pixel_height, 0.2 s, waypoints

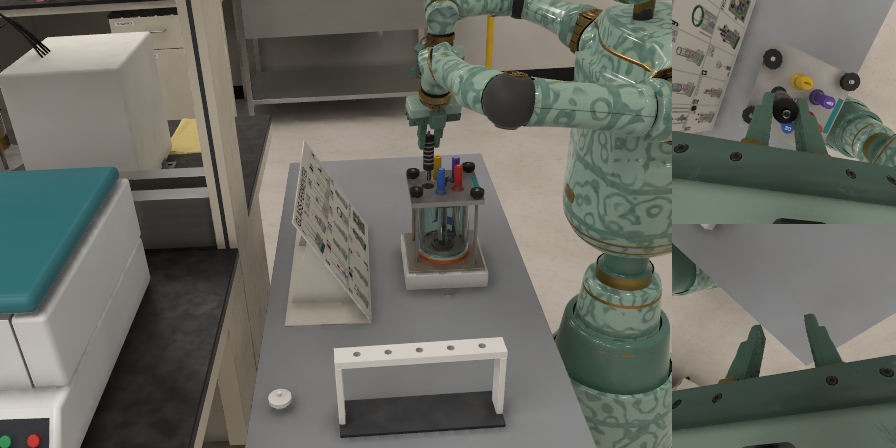R 228 641 1767, 0 100 0, -88 0 48, 44. L 167 647 1470, -6 94 33, 99 0 17, 23. Base. Camera 982, -3 50 87, 100 6 0

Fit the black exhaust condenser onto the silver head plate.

R439091341 L428142332501500500477 B500500500
